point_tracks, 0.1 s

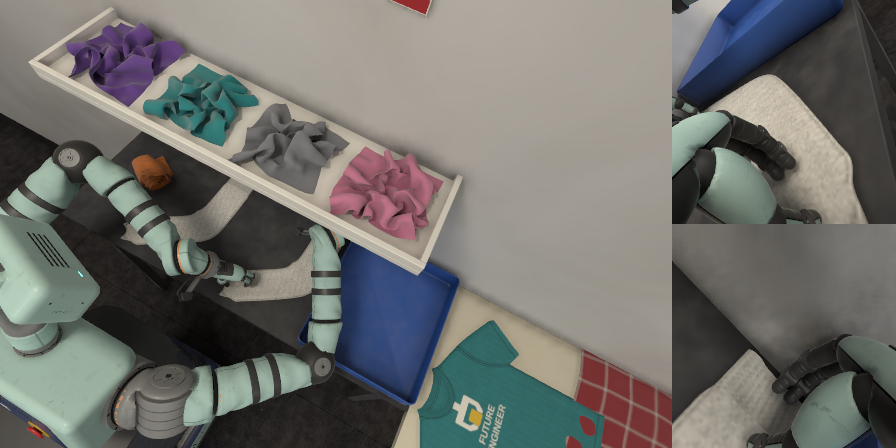R -10 29 1062, -12 45 89, 46 -77 45, 36, tips 13 15 104, 18 64 105, 4 64 105. L -267 160 962, -11 45 88, -99 5 -15, 36, tips 13 -15 104, 18 -64 105, 4 -64 105. Base. Camera 1776, 12 -45 -89
0: (336.5, 213.7, 0.956)
1: (327.2, 240.2, 1.050)
2: (335.9, 225.4, 1.075)
3: (0.013, 0.015, 0.104)
4: (0.018, 0.064, 0.105)
5: (0.004, 0.064, 0.105)
10: (228.9, 267.2, 0.856)
11: (224.7, 283.3, 0.958)
12: (246.2, 281.8, 0.966)
13: (0.013, -0.015, 0.104)
14: (0.018, -0.064, 0.105)
15: (0.004, -0.064, 0.105)
base: (0.000, 0.000, 0.000)

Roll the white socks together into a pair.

0: (336.4, 215.1, 0.963)
1: (327.1, 241.4, 1.056)
2: (335.8, 226.6, 1.082)
10: (229.6, 268.1, 0.862)
11: (225.4, 284.0, 0.964)
12: (246.7, 282.5, 0.972)
14: (0.018, -0.063, 0.106)
15: (0.004, -0.063, 0.105)
